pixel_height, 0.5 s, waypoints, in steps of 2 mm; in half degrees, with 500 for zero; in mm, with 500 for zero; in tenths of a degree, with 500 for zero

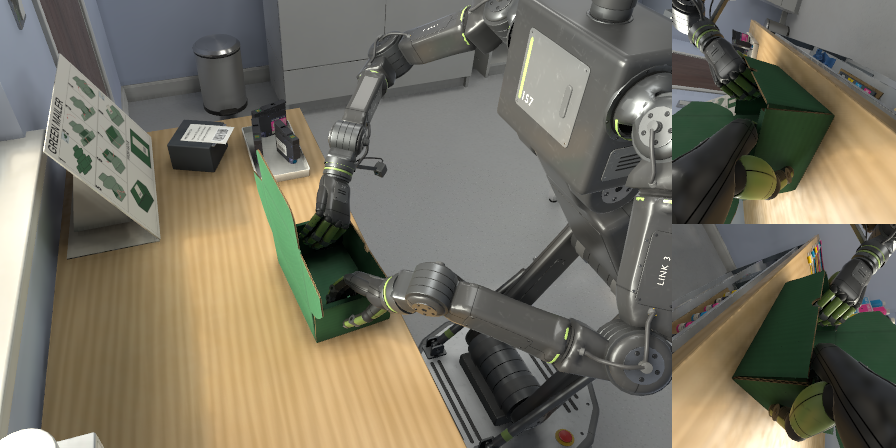R -50 808 854, -55 82 -17, 28 -1 -96, 4, tips 16 31 123, 22 48 124, 5 50 125, -12 52 121, -28 52 109. L 12 799 638, -55 82 -15, 25 0 -97, 3, tips 16 -48 122, 21 -67 124, 4 -66 124, -12 -64 121, -27 -65 109. Base. Camera 1641, -1 66 75, 100 1 0

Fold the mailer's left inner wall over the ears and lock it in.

R322243414500512500496t504535484i497483491m500487492r501493497l503496498 L343324421500510500497t498474485i500517494m501509496r501508497l500500500 B500500500
